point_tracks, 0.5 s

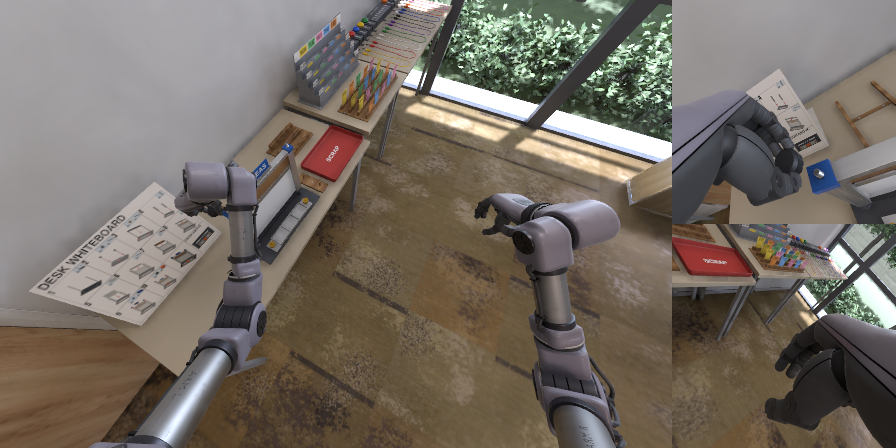R 399 -3 605, 0 45 89, 0 -89 45, 33, tips 15 23 124, 23 70 125, 5 71 125, -11 40 66, -27 37 59. L -354 -43 641, -1 45 89, 93 32 -16, 25, tips 14 -25 124, 22 -65 125, 5 -66 125, -12 -43 56, -28 -40 50. Base. Head 0 63. Camera 885, 0 -45 -89
0: (514.5, 197.1, 0.498)
1: (485.8, 230.7, 0.593)
2: (479.9, 213.3, 0.617)
3: (0.015, 0.023, 0.124)
4: (0.023, 0.070, 0.125)
5: (0.005, 0.071, 0.125)
6: (-0.011, 0.040, 0.066)
7: (-0.027, 0.037, 0.059)
10: (187.1, 182.3, 0.534)
11: (218.3, 210.5, 0.638)
12: (204.9, 205.6, 0.645)
13: (0.014, -0.025, 0.124)
14: (0.022, -0.065, 0.125)
15: (0.005, -0.066, 0.125)
16: (-0.012, -0.043, 0.056)
17: (-0.028, -0.040, 0.050)
base: (0.000, 0.000, 0.000)
head: (0.000, 1.100)

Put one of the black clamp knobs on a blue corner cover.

0: (514.5, 197.3, 0.498)
1: (485.7, 230.9, 0.593)
2: (479.8, 213.4, 0.617)
3: (0.015, 0.022, 0.124)
4: (0.023, 0.071, 0.125)
7: (-0.027, 0.038, 0.059)
10: (198.3, 177.2, 0.536)
11: (225.7, 205.0, 0.642)
12: (216.1, 202.6, 0.645)
13: (0.018, -0.047, 0.118)
14: (0.021, -0.054, 0.122)
15: (0.005, -0.056, 0.121)
